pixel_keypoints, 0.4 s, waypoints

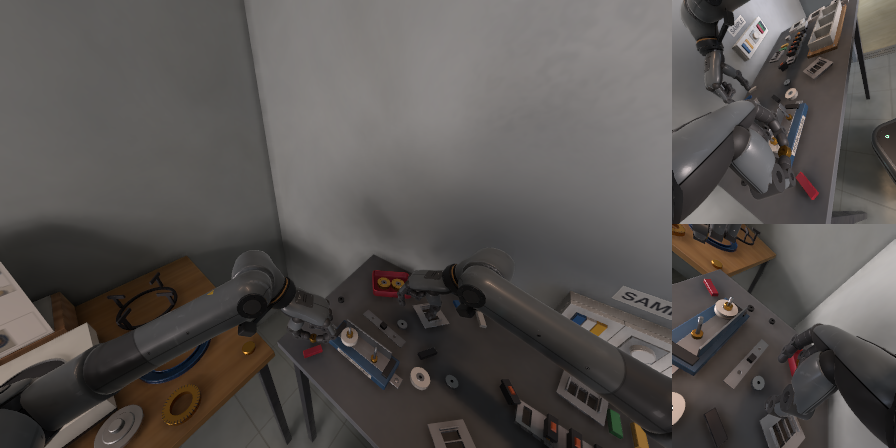R 213 218 594, 1 83 56, -74 -37 56, 33, tips 17 12 124, 27 80 125, 6 44 75, -13 40 66. L -49 262 516, 1 84 54, -100 3 -3, 4, tips 17 -31 108, 25 -58 109, 6 -44 65, -13 -42 58. Base. Camera 620, 0 -84 -54

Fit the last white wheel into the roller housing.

R598634366600690380573671379t500500500i499500500m500500500r500500499 L474617499475668500482667499t501497499i500503499m500500501r500501501 B500500500
